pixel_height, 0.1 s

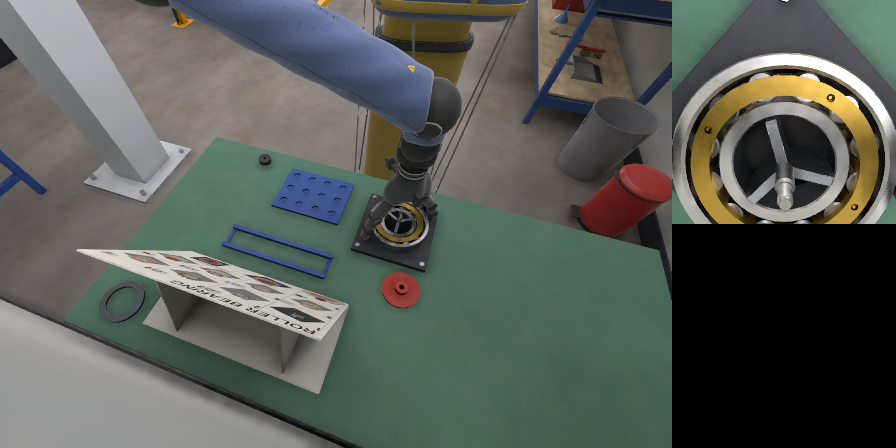R 157 661 454, 1 100 0, 93 -1 38, 152, tips 0 -92 177, 15 91 178, -15 91 178. Base. Camera 707, 0 83 56, 100 0 0

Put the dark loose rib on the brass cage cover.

R397220051t500500500i500499500m500500500 B500500500
